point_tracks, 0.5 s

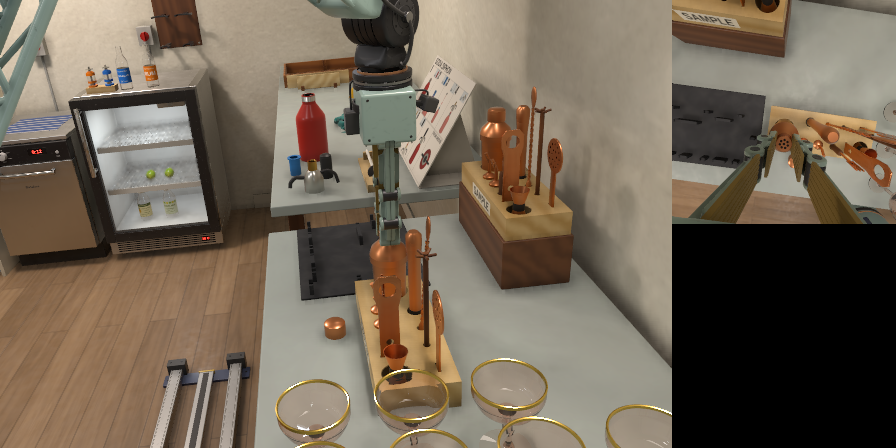R 87 5 1011, 7 90 43, 8 42 -90, 28. Camera 613, -8 -90 -43
0: (384.3, 158.2, 0.960)
1: (384.5, 219.7, 1.033)
2: (389.0, 231.9, 0.989)

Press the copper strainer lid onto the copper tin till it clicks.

0: (384.8, 168.3, 0.967)
1: (385.5, 230.5, 1.034)
2: (388.7, 239.5, 1.002)
